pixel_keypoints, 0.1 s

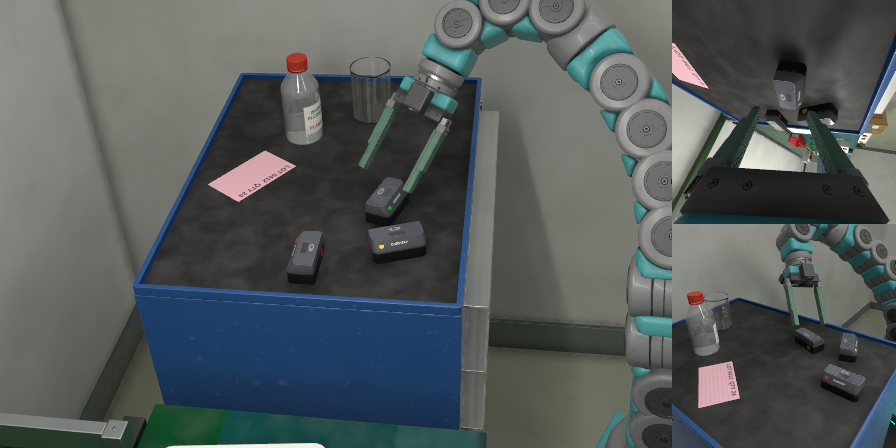R 77 -76 1345, -46 88 13, 79 47 -39, 69. Camera 1686, -7 -79 -61

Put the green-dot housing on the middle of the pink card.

R588322505527412505575450504
